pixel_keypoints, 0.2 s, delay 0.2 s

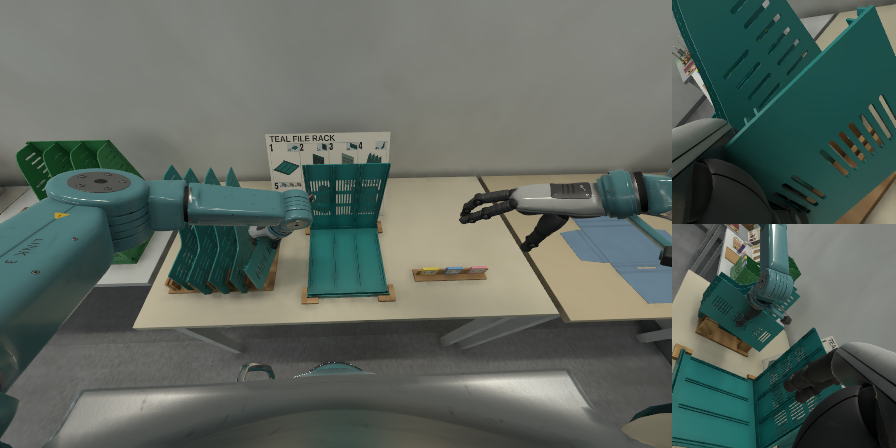R 298 14 417, -15 51 84, -88 -47 13, 96, tips 15 -12 123, 21 106 124, 4 106 125. L -186 61 646, 0 60 80, 98 14 -11, 0, tips 15 -40 124, 22 -52 126, 3 -53 126. Base. Camera 680, 0 -60 -80

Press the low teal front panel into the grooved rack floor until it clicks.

R722448500 L443505480454544479449539485t502482493i498513494m501507497 B500500500
